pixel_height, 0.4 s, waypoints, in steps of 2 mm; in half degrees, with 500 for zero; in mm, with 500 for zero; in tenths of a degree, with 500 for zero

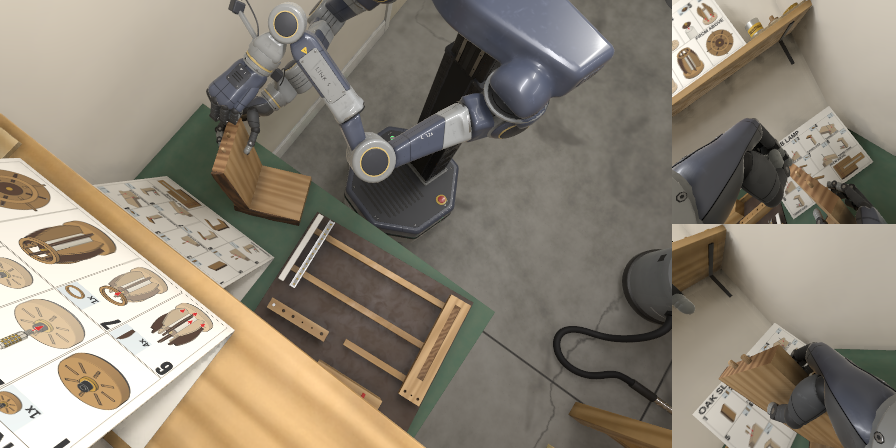R -250 990 439, -22 24 -94, -97 0 23, 46, tips 15 16 124, 21 77 126, 4 77 126, -13 77 122, -27 76 109. L -240 828 442, -33 93 -17, 65 35 67, 0, tips 22 -44 81, 17 -48 124, 6 -43 74, -10 -40 66, -22 -39 59. Base. Camera 2103, 0 97 24, 100 0 0

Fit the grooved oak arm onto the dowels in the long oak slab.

R236135559500500500506t500497500i500503499m500504500r500504500l500507500 L219108646500500500500t501499500i500499501m500500500r500500500l500500500 B500500500
